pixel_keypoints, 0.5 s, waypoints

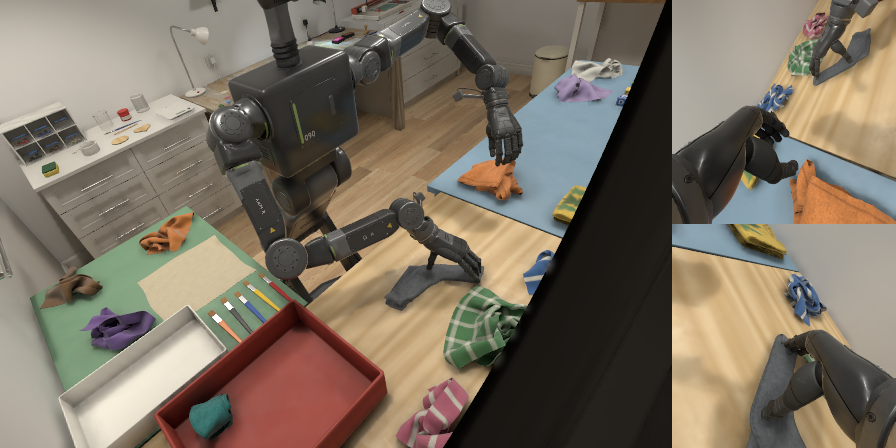R 309 116 1030, 20 76 62, 94 3 -33, 96, tips 15 -12 123, 21 105 124, 4 106 125, -13 106 121, -28 104 102. L 466 -194 1123, 17 80 58, -4 -58 81, 40, tips 15 -19 124, 21 -74 126, 4 -74 125, -13 -75 122, -27 -76 109. Base. Camera 1619, -17 -75 -64

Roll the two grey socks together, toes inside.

R620512493595558492637565501t500513503i500494502m500498500r500493500l500495502 L661340500654391503663407497t500500500m500500500l500500500 B500500500
